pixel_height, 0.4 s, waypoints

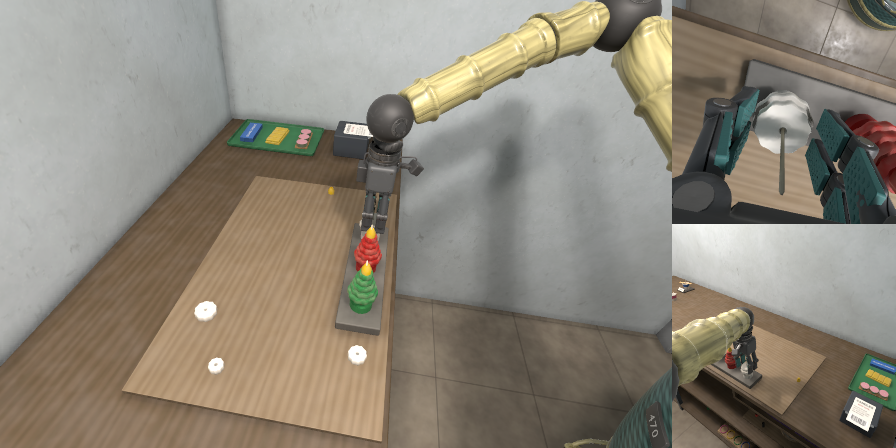R 113 509 650, -1 100 0, -16 0 -99, 56. Camera 607, 3 64 77, 100 -5 0

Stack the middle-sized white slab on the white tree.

R373214101500500500503
